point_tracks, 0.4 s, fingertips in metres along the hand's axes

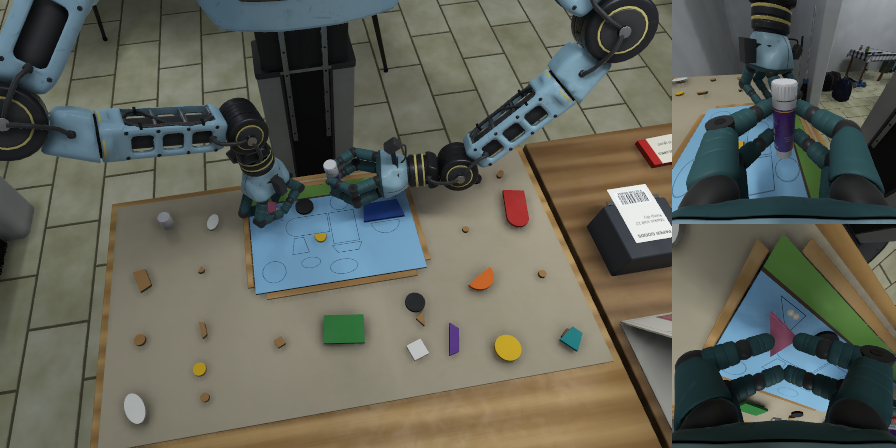R -112 -21 908, 16 60 79, 66 -66 37, 15, tips 19 -16 108, 19 15 109, -19 6 108, -19 -7 107. L -1 -83 875, -98 9 17, 1 -86 51, 16, tips 18 16 130, 19 -16 130, -19 -16 130, -19 16 130. Base. Camera 805, -2 -50 -86
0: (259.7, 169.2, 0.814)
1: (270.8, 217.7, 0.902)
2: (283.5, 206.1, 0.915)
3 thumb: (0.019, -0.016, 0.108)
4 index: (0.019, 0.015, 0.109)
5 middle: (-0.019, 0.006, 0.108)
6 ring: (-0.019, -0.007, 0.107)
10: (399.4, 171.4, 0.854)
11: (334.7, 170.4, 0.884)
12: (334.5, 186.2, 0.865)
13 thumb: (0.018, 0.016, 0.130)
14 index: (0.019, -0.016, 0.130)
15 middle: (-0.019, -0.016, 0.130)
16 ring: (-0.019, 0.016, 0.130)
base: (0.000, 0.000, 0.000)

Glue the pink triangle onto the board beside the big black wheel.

0: (264.2, 166.0, 0.825)
1: (278.8, 211.6, 0.916)
2: (285.2, 204.5, 0.924)
3 thumb: (0.019, -0.014, 0.107)
4 index: (0.019, 0.013, 0.107)
5 middle: (-0.019, 0.005, 0.107)
6 ring: (-0.019, -0.006, 0.106)
10: (399.4, 171.4, 0.854)
11: (334.6, 173.7, 0.880)
12: (334.5, 182.9, 0.869)
13 thumb: (0.019, -0.005, 0.121)
14 index: (0.018, 0.019, 0.108)
15 middle: (-0.020, 0.020, 0.106)
16 ring: (-0.020, -0.021, 0.105)
